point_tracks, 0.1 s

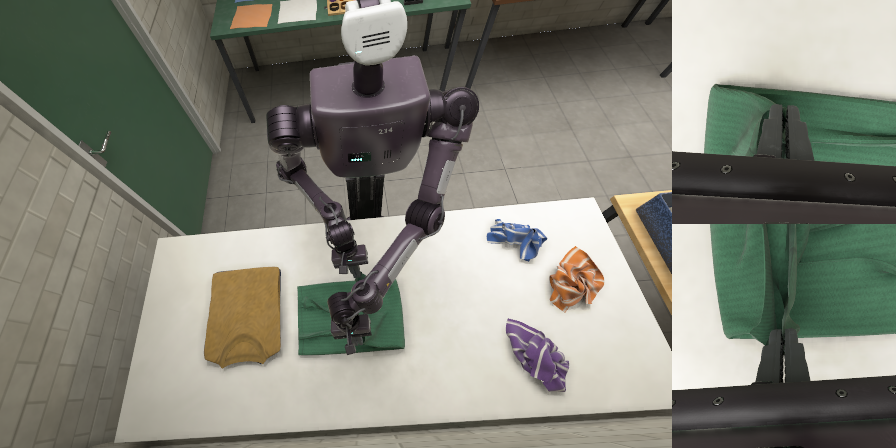R 70 170 1083, 27 68 68, -96 17 21, 2. L 69 365 989, 26 68 69, -97 17 19, 3. Base. Camera 2014, -9 -45 -89
0: (347.0, 251.0, 1.001)
1: (358.7, 272.2, 1.080)
2: (352.4, 273.1, 1.085)
10: (348.2, 322.0, 0.907)
11: (353.4, 340.2, 0.991)
12: (360.8, 339.4, 0.987)
base: (0.000, 0.000, 0.000)

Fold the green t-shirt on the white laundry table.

0: (347.6, 250.8, 1.000)
1: (358.9, 272.1, 1.080)
2: (353.2, 273.0, 1.084)
10: (348.8, 321.9, 0.906)
11: (354.2, 340.1, 0.991)
12: (361.0, 339.4, 0.987)
base: (0.000, -0.003, 0.000)
